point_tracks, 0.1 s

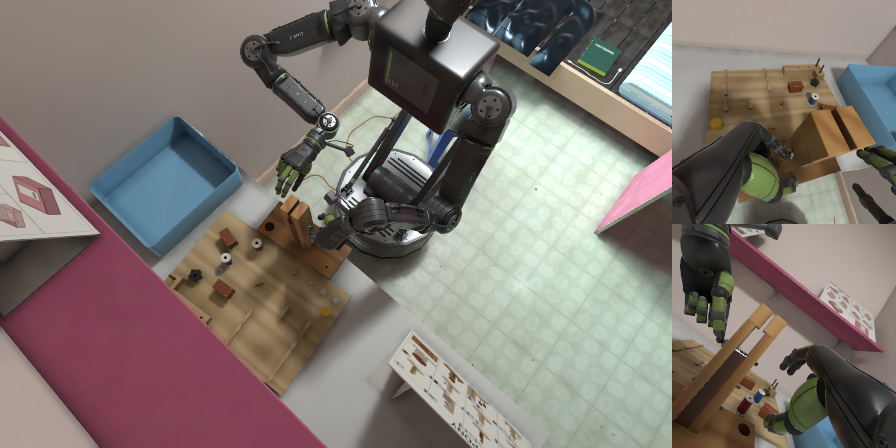R -137 -100 1219, -44 82 37, -37 22 -90, 66, tips 15 6 125, 24 87 126, 6 88 126, -10 40 66, -21 39 60. L -53 2 1168, -37 -28 89, 53 -85 -5, 15, tips 15 -25 124, 15 -68 125, 7 -43 74, -10 -40 66, -21 -39 59. Base. Camera 1261, 1 -36 -93
0: (304.9, 152.2, 1.174)
1: (294.5, 186.6, 1.258)
2: (280.5, 190.8, 1.180)
3: (0.015, 0.006, 0.125)
4: (0.024, 0.087, 0.126)
5: (0.006, 0.088, 0.126)
6: (-0.010, 0.040, 0.066)
7: (-0.021, 0.039, 0.060)
10: (331.3, 237.3, 1.062)
11: (319.1, 218.3, 1.167)
12: (312.4, 229.1, 1.169)
13: (0.015, -0.025, 0.124)
14: (0.015, -0.068, 0.125)
15: (0.007, -0.043, 0.074)
16: (-0.010, -0.040, 0.066)
17: (-0.021, -0.039, 0.059)
base: (0.000, 0.000, 0.000)

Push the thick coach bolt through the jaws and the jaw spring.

0: (304.8, 152.3, 1.174)
1: (294.4, 186.5, 1.258)
2: (280.4, 190.8, 1.180)
5: (0.006, 0.089, 0.126)
10: (329.5, 239.0, 1.061)
11: (318.7, 217.9, 1.165)
12: (312.3, 228.7, 1.169)
17: (-0.022, -0.039, 0.058)
base: (0.000, 0.000, 0.001)
